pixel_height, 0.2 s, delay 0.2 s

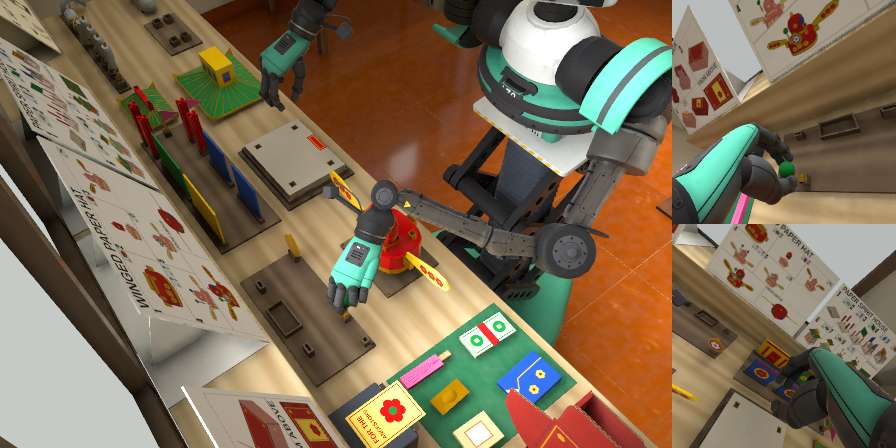R -145 793 952, -5 100 -3, -81 -6 -58, 22, tips 15 28 125, 24 65 125, 6 65 125, -10 40 66, -21 39 60. L -37 982 587, -9 98 -15, 49 17 86, 19, tips 15 -28 125, 24 -61 126, 6 -64 126, -10 -40 64, -22 -39 58. Base. Camera 1057, -4 79 62, 100 5 0

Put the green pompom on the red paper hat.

R286099264500500500501t500501500i500500500r500500499l500500500 L345287109500500500485t500495499i499502499m500504499r500499499l500500500 B500500500
